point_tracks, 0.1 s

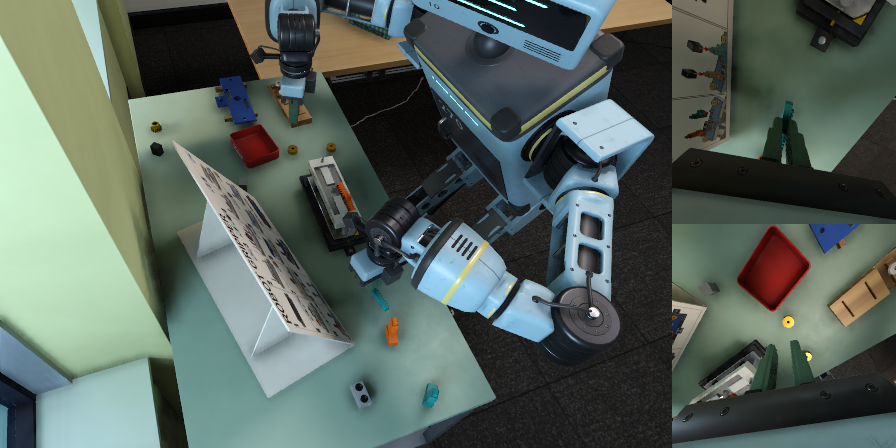R -98 -257 1079, -9 59 81, 7 -80 59, 19. L 75 119 929, -9 57 82, 85 -39 37, 7. Base. Camera 874, 9 -58 -81
0: (294.3, 69.4, 0.983)
1: (292.2, 118.8, 1.068)
2: (294.3, 107.8, 1.091)
10: (382.8, 251.3, 0.832)
11: (377.6, 279.5, 0.934)
12: (366.7, 285.3, 0.925)
base: (0.000, 0.000, 0.000)

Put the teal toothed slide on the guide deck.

0: (292.5, 69.1, 0.988)
1: (290.5, 118.0, 1.074)
2: (292.8, 107.0, 1.096)
10: (384.6, 243.8, 0.811)
11: (377.8, 274.1, 0.913)
12: (369.4, 278.6, 0.905)
